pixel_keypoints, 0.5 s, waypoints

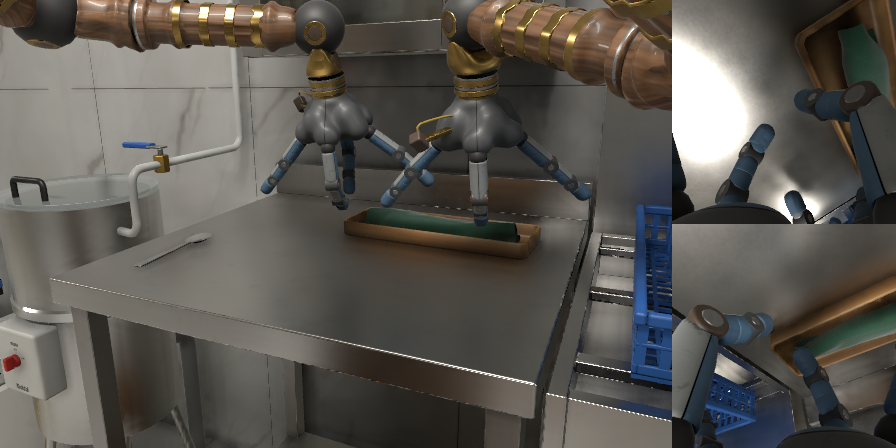R 226 -27 883, 16 87 47, 22 -50 84, 36, tips 0 -28 179, 146 0 158, 0 28 179, -146 0 158. L 17 -56 1004, 16 87 47, 22 -50 84, 36, tips 0 28 179, 146 0 158, 0 -28 179, -146 0 157. Camera 321, -3 -96 -27

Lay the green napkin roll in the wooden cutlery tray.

done
